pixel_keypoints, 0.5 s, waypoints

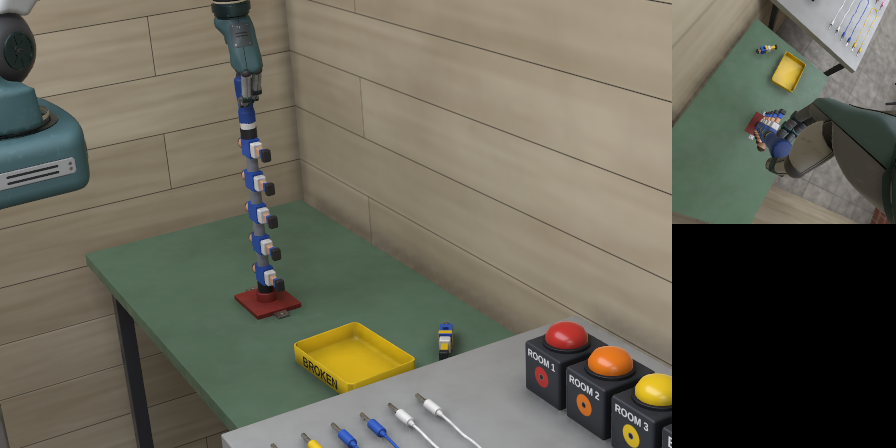R -159 -239 1950, -12 54 83, 29 82 -49, 35, tips 14 21 124, 21 70 126, 4 72 126. Base. Camera 1600, -8 -93 -37

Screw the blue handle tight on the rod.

R386228501409281498405308502t503517496i499490497m501492498 B500500500
